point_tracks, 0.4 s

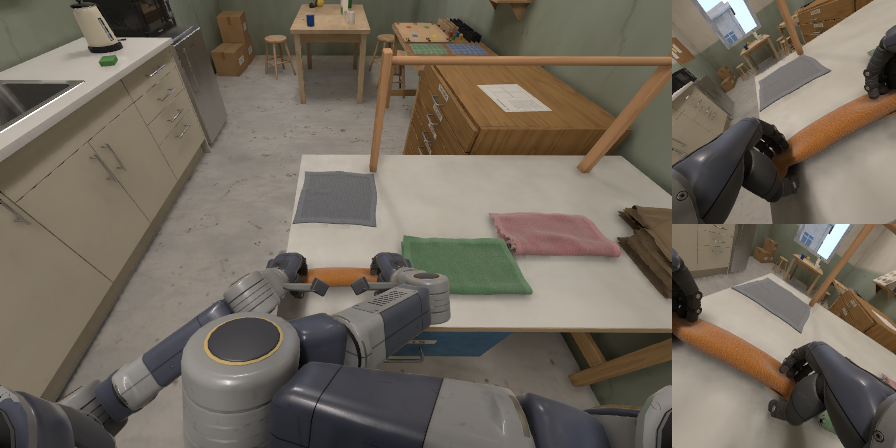R 100 144 655, -15 58 80, 0 -81 59, 43, tips 15 18 125, 21 75 125, 4 76 125, -12 76 122, -28 78 110. L -85 144 652, 16 58 80, 0 81 -58, 43, tips 15 -18 124, 21 -76 125, 4 -76 125, -12 -75 121, -27 -78 109. Base. Head 0 48. Camera 1416, 0 -67 -74
0: (391.4, 258.1, 0.559)
1: (376.8, 293.4, 0.636)
2: (374.6, 269.6, 0.673)
3: (0.015, 0.018, 0.125)
4: (0.021, 0.075, 0.125)
5: (0.004, 0.076, 0.125)
6: (-0.012, 0.076, 0.122)
7: (-0.028, 0.078, 0.110)
10: (285.3, 258.6, 0.556)
11: (299.3, 293.6, 0.634)
12: (301.3, 269.7, 0.671)
13: (0.015, -0.018, 0.124)
14: (0.021, -0.076, 0.125)
15: (0.004, -0.076, 0.125)
16: (-0.012, -0.075, 0.121)
17: (-0.027, -0.078, 0.109)
base: (0.000, 0.000, 0.000)
head: (0.000, 0.838)

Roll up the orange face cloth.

0: (391.4, 259.2, 0.556)
1: (377.1, 296.6, 0.629)
2: (374.6, 273.1, 0.668)
3: (0.015, 0.018, 0.124)
4: (0.021, 0.076, 0.125)
5: (0.004, 0.075, 0.126)
7: (-0.028, 0.077, 0.109)
10: (285.0, 259.7, 0.554)
11: (298.8, 297.0, 0.627)
12: (300.9, 273.3, 0.666)
14: (0.021, -0.075, 0.125)
15: (0.004, -0.075, 0.125)
16: (-0.012, -0.076, 0.121)
17: (-0.028, -0.077, 0.109)
head: (0.001, 0.838)
